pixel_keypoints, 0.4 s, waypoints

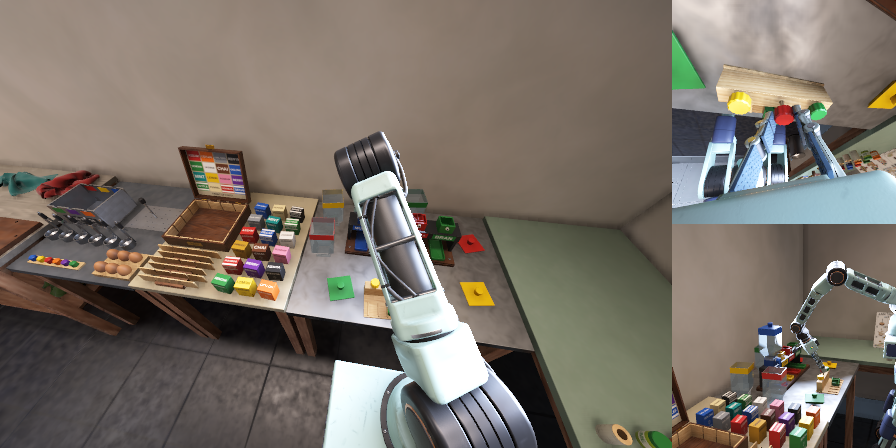R 211 197 804, 21 92 34, 91 -31 28, 32. Base. Camera 831, 0 -68 -74

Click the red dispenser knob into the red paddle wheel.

R557519446556570450566563446 B500500500
